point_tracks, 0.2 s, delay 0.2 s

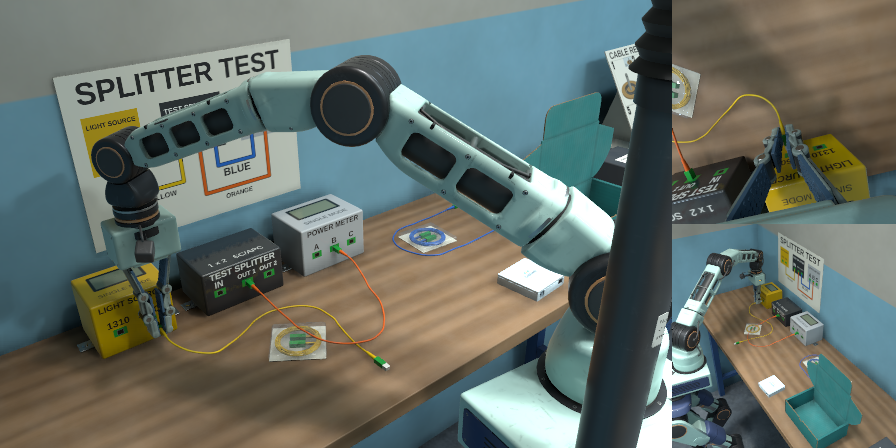R -282 155 969, 4 90 43, -80 29 -52, 8. Base. Camera 617, -4 -89 -45
0: (144.3, 254.4, 0.917)
1: (166.1, 317.4, 0.977)
2: (149.2, 323.9, 0.962)
base: (0.000, 0.000, 0.000)

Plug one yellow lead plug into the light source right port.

0: (143.6, 255.3, 0.921)
1: (162.6, 318.8, 0.978)
2: (150.6, 323.4, 0.968)
